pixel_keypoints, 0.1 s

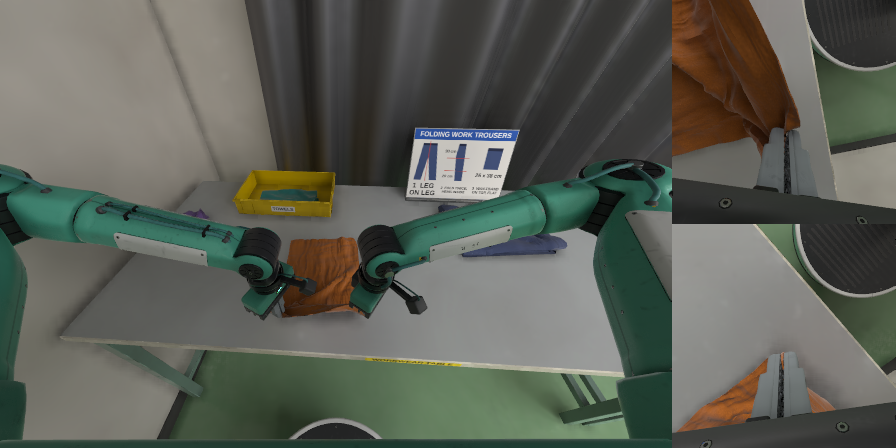R 77 201 534, 0 74 67, -59 54 -60, 2. L -138 206 541, 0 74 67, -46 60 -66, 2. Base. Head 0 42. Camera 630, 0 -74 -67

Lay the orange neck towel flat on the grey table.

R537581502535618506528632498 L433583502440630506444622497 B500500500
